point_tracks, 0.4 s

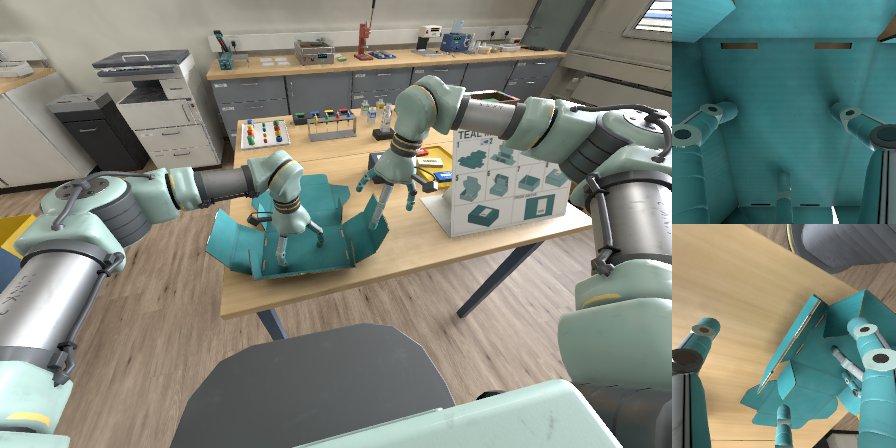R 115 -48 572, -17 71 69, -97 -2 -23, 142, tips 0 -81 147, 70 40 147, -70 41 147. L -111 63 630, 1 70 71, -62 -55 55, 110, tips 0 63 147, 55 -31 147, -54 -31 147. Base. Head -11 46. Camera 513, 0 -70 -72
0: (397.2, 162.2, 0.489)
1: (408.6, 205.3, 0.590)
2: (349.6, 202.8, 0.553)
3: (0.000, -0.081, 0.147)
4: (0.070, 0.040, 0.147)
5: (-0.070, 0.041, 0.147)
10: (288.9, 214.1, 0.545)
11: (284.0, 231.9, 0.666)
12: (308.3, 260.1, 0.595)
13: (0.000, 0.063, 0.147)
14: (0.055, -0.031, 0.147)
15: (-0.054, -0.031, 0.147)
base: (0.000, 0.000, 0.000)
head: (-0.195, 0.799)

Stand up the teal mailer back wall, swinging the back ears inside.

0: (391.1, 157.8, 0.494)
1: (403.1, 201.3, 0.592)
2: (346.9, 199.3, 0.559)
3: (0.000, -0.075, 0.147)
4: (0.065, 0.037, 0.147)
5: (-0.065, 0.037, 0.147)
10: (289.7, 219.5, 0.556)
11: (284.3, 235.8, 0.677)
12: (308.4, 264.1, 0.607)
13: (0.000, 0.064, 0.147)
14: (0.051, -0.031, 0.148)
15: (-0.056, -0.030, 0.148)
